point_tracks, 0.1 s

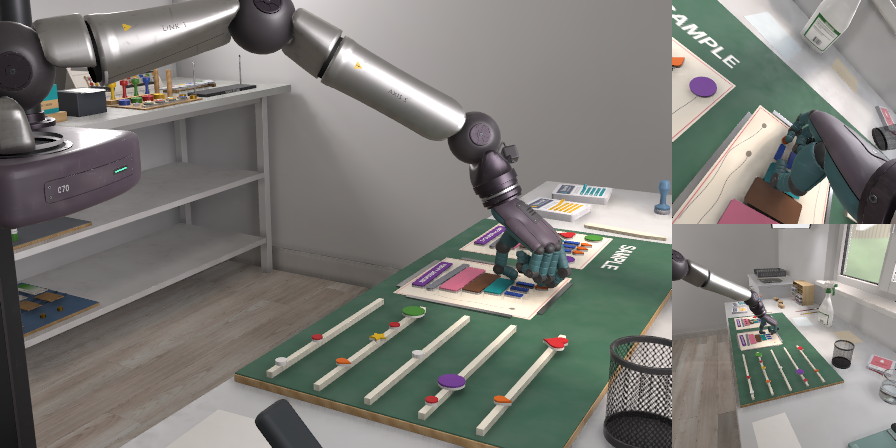R 284 93 1295, -11 93 34, 87 26 -43, 16, tips 17 24 107, 18 68 106, 6 43 73, -9 40 65, -21 40 59. Camera 1216, -1 -96 -28
0: (540.2, 209.9, 1.254)
1: (513.4, 281.8, 1.303)
2: (536.9, 288.8, 1.287)
3: (0.017, 0.024, 0.107)
4: (0.018, 0.068, 0.106)
5: (0.006, 0.043, 0.073)
6: (-0.009, 0.040, 0.065)
7: (-0.021, 0.040, 0.059)

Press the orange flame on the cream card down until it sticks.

0: (538.7, 216.7, 1.257)
1: (511.1, 287.9, 1.307)
2: (534.7, 295.3, 1.291)
3: (0.017, 0.025, 0.107)
4: (0.017, 0.069, 0.108)
7: (-0.021, 0.039, 0.059)
